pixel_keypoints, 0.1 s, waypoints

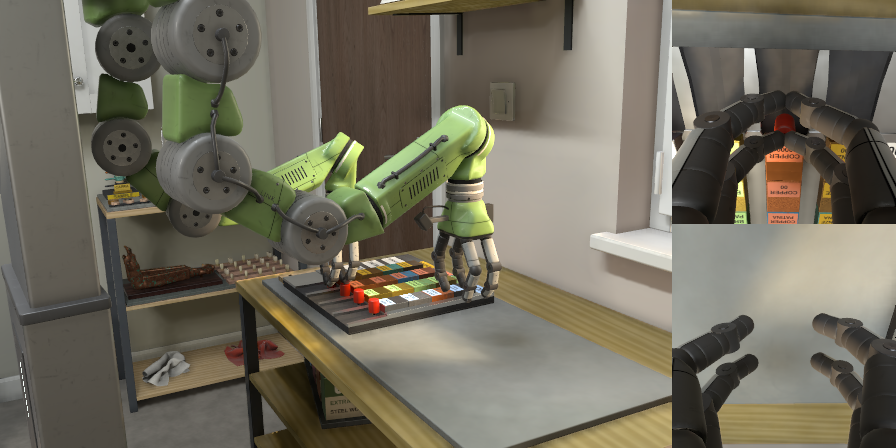R 215 104 1159, 5 97 23, -42 -19 89, 46, tips 19 -31 147, 18 31 147, -18 31 147, -18 -31 147. L 2 112 1425, -3 98 19, -42 -19 89, 0, tips 18 7 146, 18 -6 146, -18 -5 144, -18 7 144. Base. Camera 498, -4 -97 -23

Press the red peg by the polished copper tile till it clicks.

R628488502639599504618585500t500500500i500500500m500500500r500499500 L502508504496591502500596502t500497499i500504498m500504500r500496501 B499500500
